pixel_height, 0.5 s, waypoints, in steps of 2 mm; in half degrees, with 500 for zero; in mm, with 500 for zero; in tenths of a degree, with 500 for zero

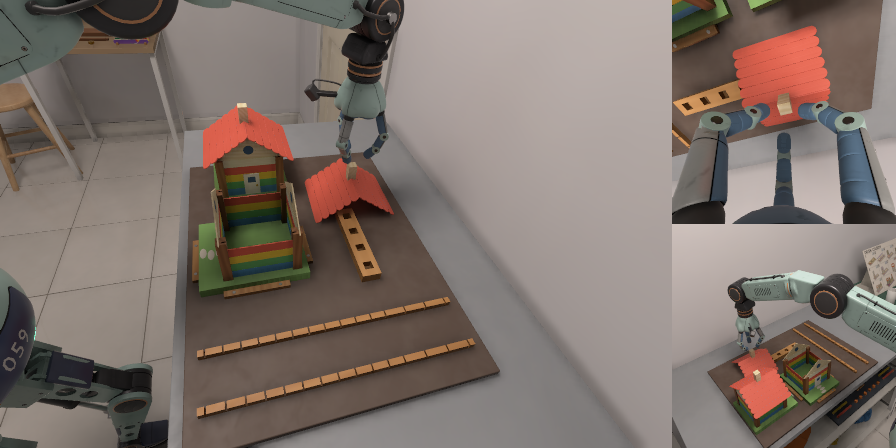R 68 379 607, 1 100 0, 52 0 85, 38, tips 0 -27 147, 24 14 147, -24 14 146. Base. Camera 1320, 6 70 71, 100 -8 0

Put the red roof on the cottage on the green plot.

R351165451500500500501t500500500i500500500m500500500
